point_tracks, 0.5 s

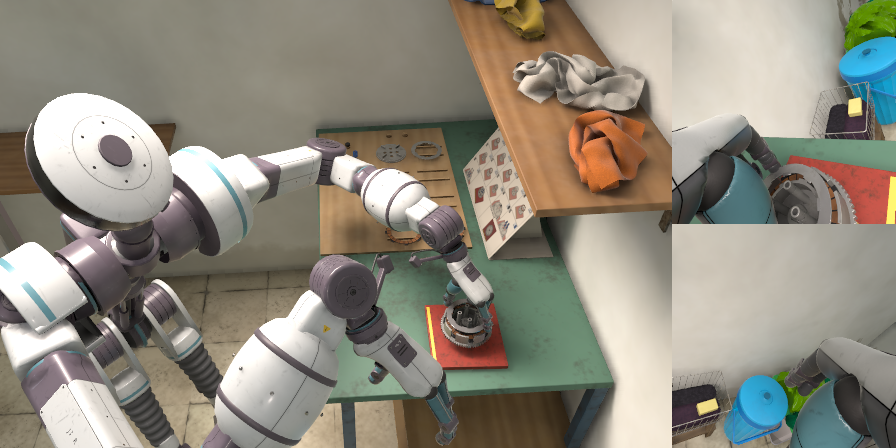R 120 286 982, 4 72 70, 75 44 -50, 119, tips 21 -14 152, 30 130 154, 6 130 155. L 336 228 1540, 8 70 71, -72 -46 53, 71, tips 21 5 154, 21 -117 156, 8 -56 78. Base. Camera 1351, -4 -72 -69
0: (412.9, 358.6, 0.899)
1: (375.8, 376.0, 1.017)
2: (445.7, 426.1, 0.948)
3: (0.021, -0.014, 0.152)
4: (0.030, 0.130, 0.154)
5: (0.006, 0.130, 0.155)
10: (471.7, 283.1, 1.455)
11: (453.1, 303.6, 1.564)
12: (482.9, 322.7, 1.516)
13: (0.021, 0.005, 0.154)
14: (0.021, -0.117, 0.156)
15: (0.008, -0.056, 0.078)
base: (0.000, 0.000, 0.000)

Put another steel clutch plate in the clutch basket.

0: (412.8, 358.7, 0.899)
1: (375.7, 376.1, 1.017)
2: (445.7, 426.2, 0.948)
10: (471.8, 282.7, 1.454)
11: (452.3, 302.7, 1.564)
12: (483.9, 322.9, 1.514)
13: (0.022, 0.010, 0.153)
14: (0.021, -0.123, 0.155)
15: (0.008, -0.055, 0.084)
